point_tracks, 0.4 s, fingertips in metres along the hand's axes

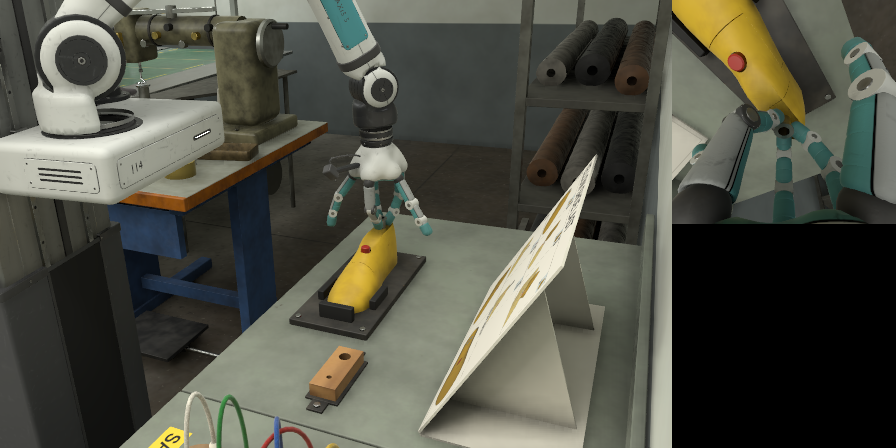R 85 -9 1231, 8 91 40, 41 -40 82, 11, tips 0 -13 147, 89 -29 145, 8 11 146, -8 11 147, -99 -32 140. Camera 568, -4 -92 -38
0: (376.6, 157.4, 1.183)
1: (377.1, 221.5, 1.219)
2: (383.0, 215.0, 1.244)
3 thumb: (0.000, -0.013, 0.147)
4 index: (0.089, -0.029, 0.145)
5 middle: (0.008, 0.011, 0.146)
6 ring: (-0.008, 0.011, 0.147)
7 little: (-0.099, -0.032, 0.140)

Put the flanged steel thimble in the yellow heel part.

0: (376.7, 157.5, 1.183)
1: (377.3, 221.5, 1.219)
2: (383.0, 215.2, 1.243)
3 thumb: (0.000, -0.015, 0.147)
4 index: (0.090, -0.029, 0.145)
5 middle: (0.008, 0.012, 0.146)
6 ring: (-0.009, 0.011, 0.148)
7 little: (-0.100, -0.032, 0.141)
